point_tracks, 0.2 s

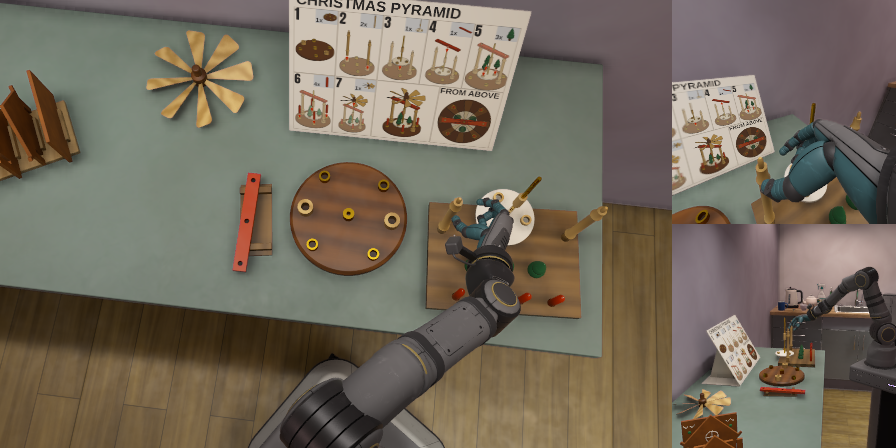R 221 -20 1024, -40 -37 84, 83 -54 15, 24, tips 13 14 104, 13 65 106, 5 37 63. Base. Camera 1192, -1 -27 -96
0: (515.8, 239.2, 0.923)
1: (458.3, 218.0, 1.021)
2: (479.8, 203.5, 1.028)
3: (0.013, 0.014, 0.104)
4: (0.013, 0.065, 0.106)
5: (0.005, 0.037, 0.063)
base: (0.000, 0.000, 0.000)

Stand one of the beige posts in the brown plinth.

0: (515.1, 239.1, 0.925)
1: (457.7, 217.8, 1.022)
2: (479.3, 203.2, 1.029)
3: (0.012, 0.013, 0.105)
